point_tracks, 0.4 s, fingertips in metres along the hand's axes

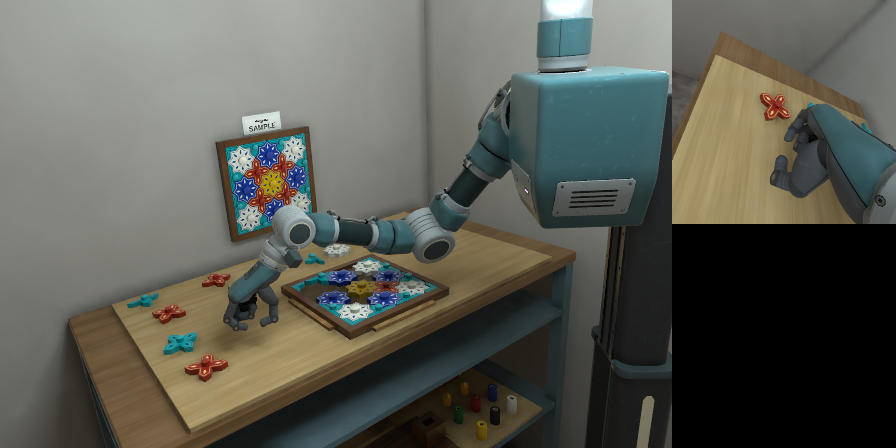R -162 210 1013, 9 95 31, -97 16 -19, 11, tips 17 28 106, 17 66 108, 6 43 74, -10 40 66, -22 39 59. Base. Camera 580, -8 -94 -33
0: (244.9, 273.4, 0.976)
1: (261.7, 326.8, 1.016)
2: (246.0, 329.9, 1.010)
3 thumb: (0.017, 0.028, 0.106)
4 index: (0.017, 0.066, 0.108)
5 middle: (0.006, 0.043, 0.074)
6 ring: (-0.010, 0.040, 0.066)
7 little: (-0.022, 0.039, 0.059)
base: (0.000, 0.000, 0.000)

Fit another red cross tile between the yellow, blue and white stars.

0: (198.8, 290.9, 0.940)
1: (217.9, 345.9, 0.979)
2: (201.4, 348.1, 0.977)
6 ring: (-0.010, 0.040, 0.065)
